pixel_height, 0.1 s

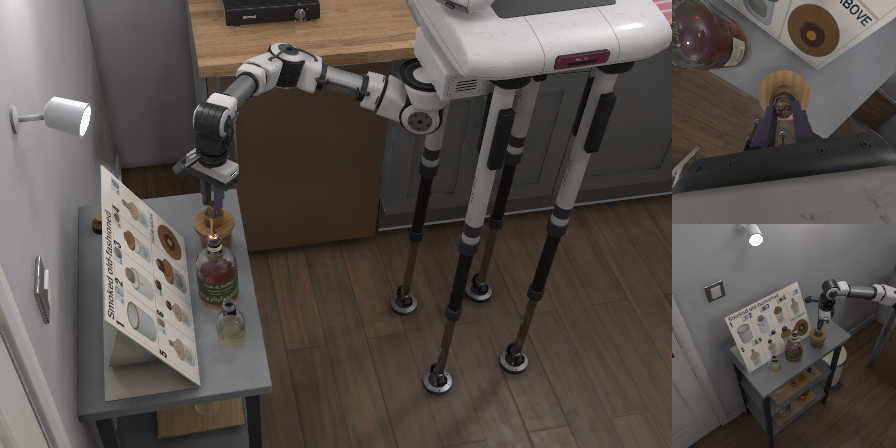R -227 1330 1329, -5 100 -8, -85 0 53, 22. Base. Camera 1488, 3 72 69, 100 -4 0

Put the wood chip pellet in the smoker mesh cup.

R212203152500500500495 B500500500
